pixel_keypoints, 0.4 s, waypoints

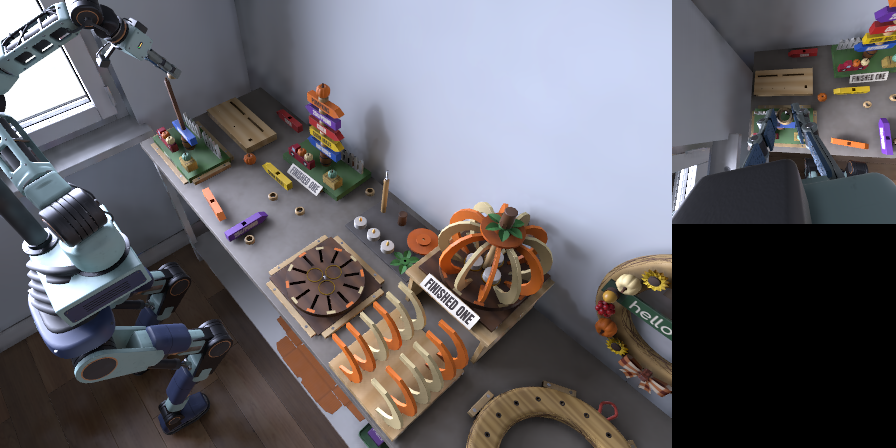R -471 -437 1252, 33 16 93, 81 46 -37, 29. Base. Camera 1053, -1 -62 -78

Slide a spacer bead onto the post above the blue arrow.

R302234500329265498338271502 B500534500
